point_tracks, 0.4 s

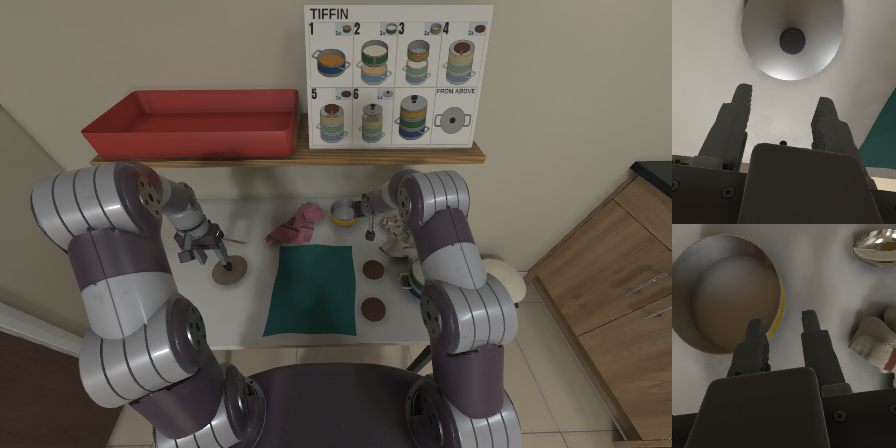R 95 -41 882, -9 8 99, 99 -12 10, 29. L -344 97 704, 0 68 74, 100 0 0, 50. Base. Head 0 48. Camera 704, 0 -67 -74
0: (369.7, 206.4, 0.763)
1: (355.0, 212.0, 0.880)
2: (368.6, 210.4, 0.885)
10: (195.0, 229.6, 0.615)
11: (225.3, 257.5, 0.703)
12: (200.4, 257.6, 0.704)
base: (0.000, 0.000, 0.000)
head: (-0.001, 0.838)

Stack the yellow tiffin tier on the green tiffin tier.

0: (366.6, 198.0, 0.791)
1: (353.3, 204.3, 0.908)
2: (365.5, 202.9, 0.913)
10: (195.1, 229.8, 0.615)
11: (225.3, 257.7, 0.703)
12: (200.4, 257.8, 0.704)
